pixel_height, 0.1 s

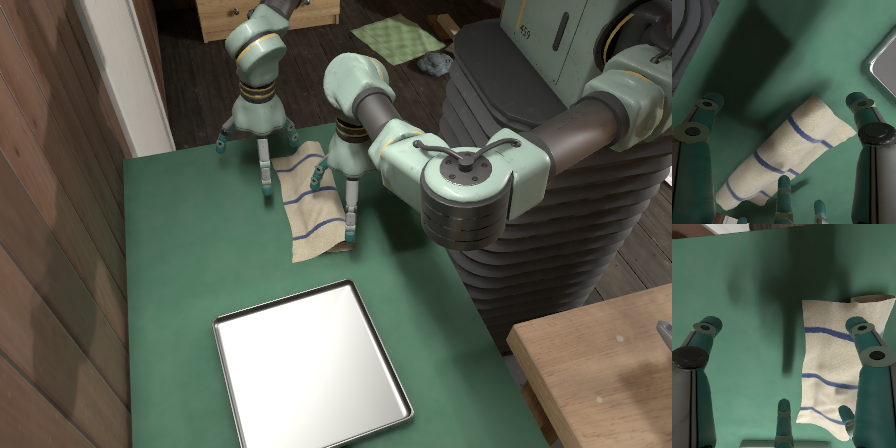R -142 691 757, -7 100 1, 95 7 -30, 142, tips 0 -82 146, 71 41 146, -70 41 147. L 32 690 644, 0 100 -6, -8 -6 -100, 142, tips 0 82 147, 70 -41 147, -71 -41 147. Base. Camera 753, 0 76 65, 100 0 0

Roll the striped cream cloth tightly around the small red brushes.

R268171060502464498500t500500500i500499501m500499500 L363182059504513498500t500500500i500499500m500500500 B500500500
